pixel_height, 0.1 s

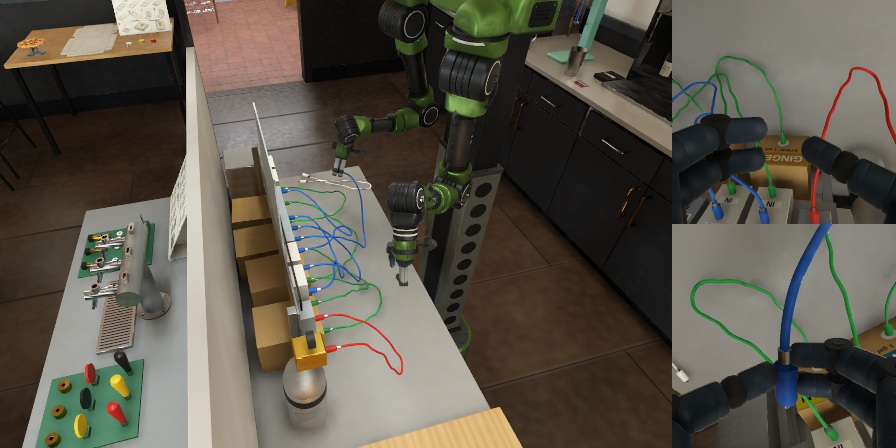R -10 981 1413, -21 98 -7, -16 -10 -98, 7, tips 0 -12 126, 12 11 130, -12 13 130. L 149 877 792, -5 98 17, 6 18 -98, 23, tips 0 20 130, 12 -19 130, -12 -19 131. Base. Camera 1229, -1 66 75, 100 2 0

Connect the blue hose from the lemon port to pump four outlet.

R321172255509481489493t500515490i500487492m500485491 L396272351500500500499t500500500i500500500m500500500 B500500500
